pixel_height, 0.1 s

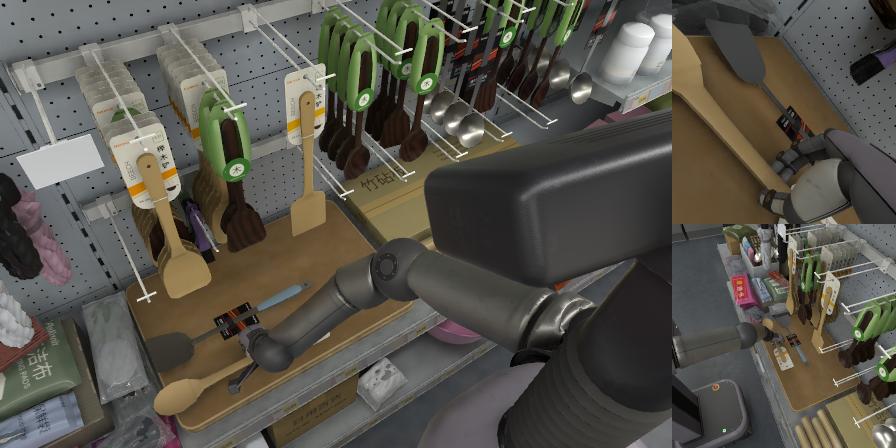R -148 974 468, 0 100 0, -52 0 85, 16, tips 13 24 104, 20 53 105, 5 53 105, -9 34 52. Camera 1014, 2 76 65, 100 -2 0

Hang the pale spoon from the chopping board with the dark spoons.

R253356038500500500485t502522492i498490497m499490496r500500498
